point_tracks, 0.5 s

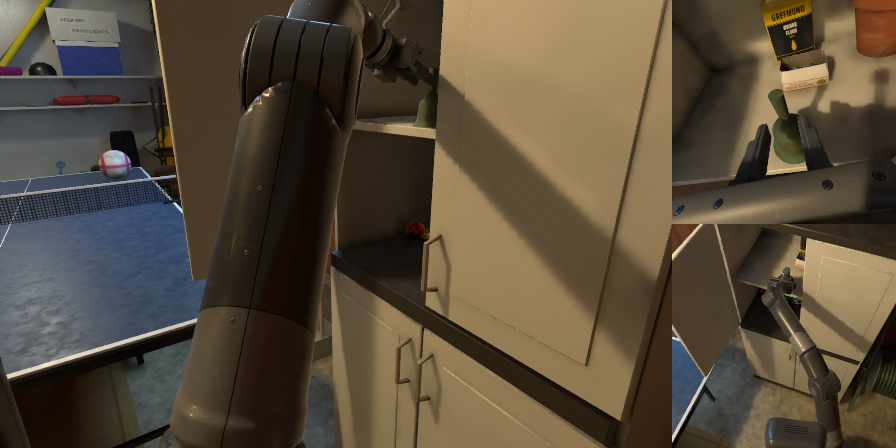R 178 -302 838, 73 22 64, 59 26 -77, 34. Camera 1362, -2 -95 -32
0: (382.4, 49.7, 0.761)
1: (410.7, 78.7, 0.859)
2: (430.3, 78.2, 0.817)

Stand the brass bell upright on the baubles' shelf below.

0: (399.7, 51.4, 0.787)
1: (425.4, 79.0, 0.885)
2: (445.1, 78.5, 0.843)
